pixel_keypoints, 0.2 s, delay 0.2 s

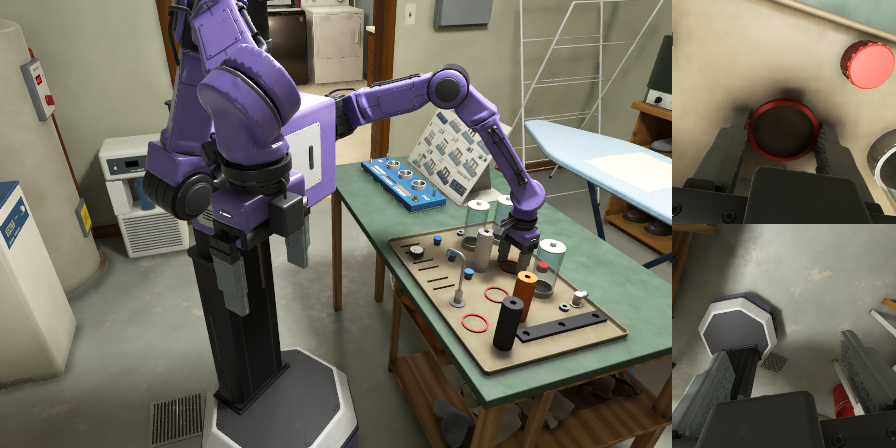R -78 62 519, 1 86 51, -58 42 -70, 94. L 478 109 1208, 1 86 52, 39 47 -79, 59. Base. Camera 736, -1 -86 -51

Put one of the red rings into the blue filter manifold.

R423440500 L684467478685536482666516476 B500500500
